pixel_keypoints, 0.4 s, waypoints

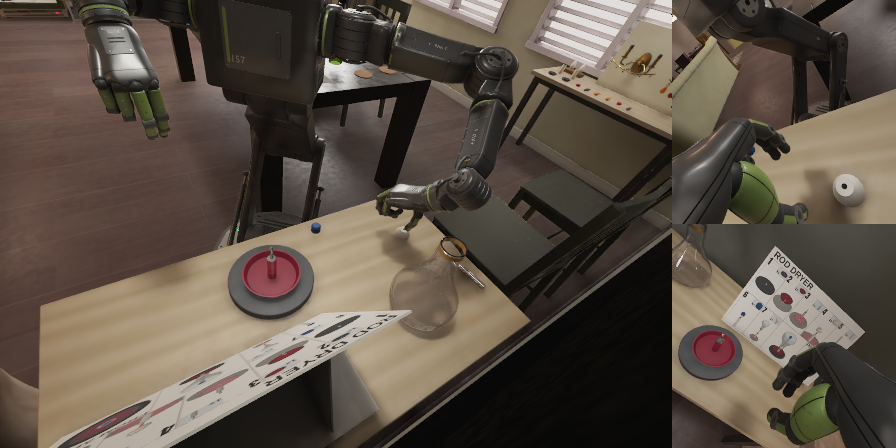R -297 -161 510, -14 69 71, 54 66 -52, 19, tips 15 30 124, 24 64 125, 6 64 125, -10 40 66, -21 39 59. L 152 -16 791, -17 61 77, 75 59 -30, 60, tips 15 -9 124, 24 -84 125, 6 -84 125, -10 -40 66, -21 -39 59. Base. Camera 1379, 13 -69 -71

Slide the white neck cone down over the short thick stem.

R294231500315342503321361497t500500500i500500500m500499500r500500500l501500500 L585437550578503530560477544t500500500i500500500m500500500r500500500l501500500 B500500500
